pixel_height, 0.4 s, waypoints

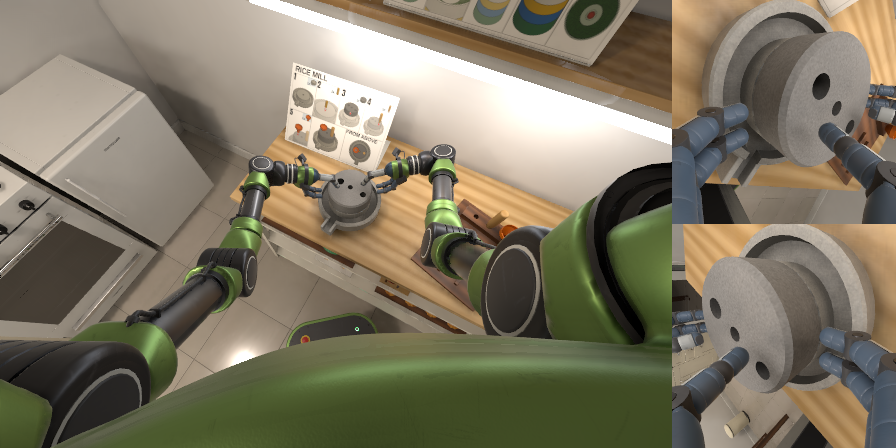R 127 813 509, -63 77 0, 77 63 9, 59, tips 0 -38 145, 12 37 146, -12 37 146. L -31 811 494, 59 80 11, 80 -59 3, 58, tips 0 38 146, 12 -37 147, -12 -37 147. Base. Camera 947, 0 91 41, 100 0 0

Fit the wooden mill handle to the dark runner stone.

R380186137500505495488t500506500i500496500m500496500 L304195138520493501483t500492499i500506500m500506500 B500500500
